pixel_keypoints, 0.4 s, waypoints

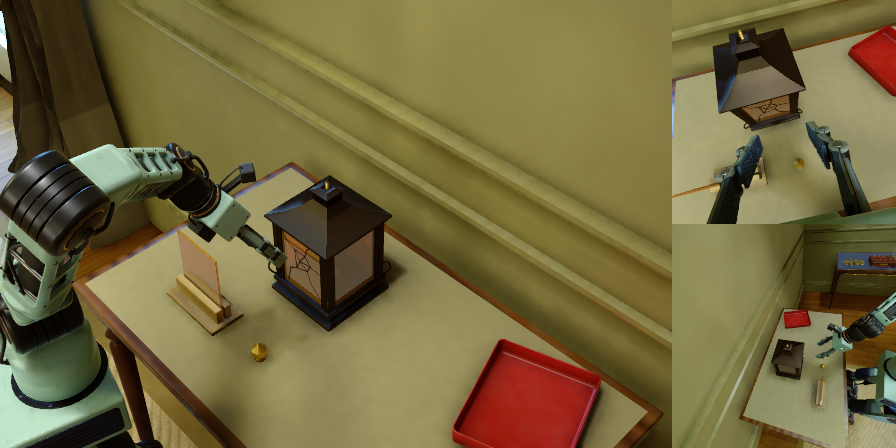R -131 40 1509, 44 43 79, 66 44 -61, 70. Base. Camera 1285, -2 -75 -66

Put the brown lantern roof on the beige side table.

R407442509436448509466482511
